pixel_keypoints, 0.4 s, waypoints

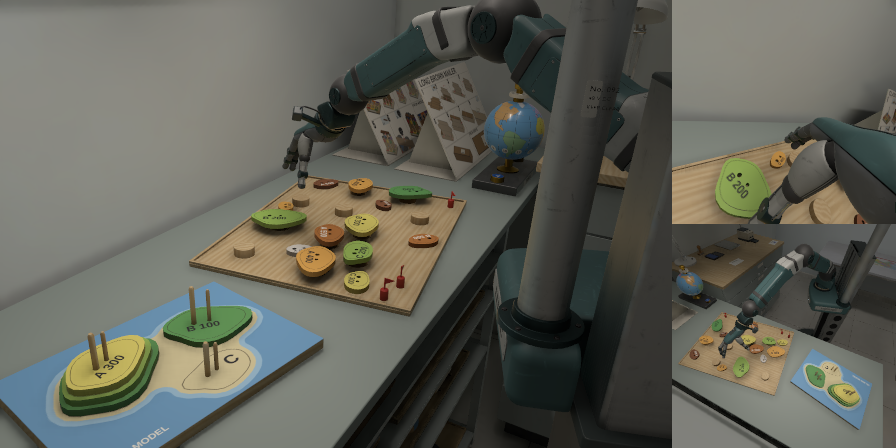R -88 -107 1252, -32 90 31, -30 -41 86, 96, tips 15 -14 122, 21 108 123, 4 109 124. Base. Camera 541, 3 -91 -40

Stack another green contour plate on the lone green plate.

R454388511447481511432451508t500501501i500498501m500498501 B500500500
